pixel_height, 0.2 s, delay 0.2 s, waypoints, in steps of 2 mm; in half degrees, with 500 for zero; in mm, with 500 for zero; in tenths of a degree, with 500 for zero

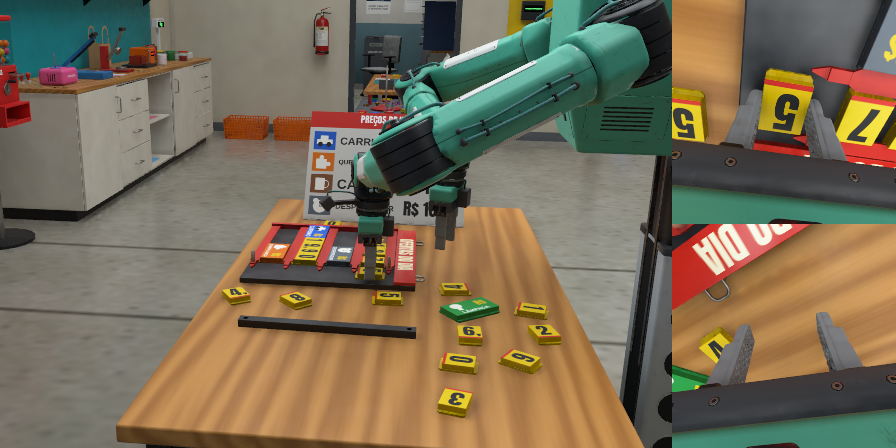R 236 465 1498, 0 100 1, 42 -1 91, 58. L 78 514 1436, 0 100 0, 10 0 100, 39. Base. Camera 1403, 0 28 96, 100 -1 0

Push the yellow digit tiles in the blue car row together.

R447250463500499500500 L370265444500501500506 B501499500
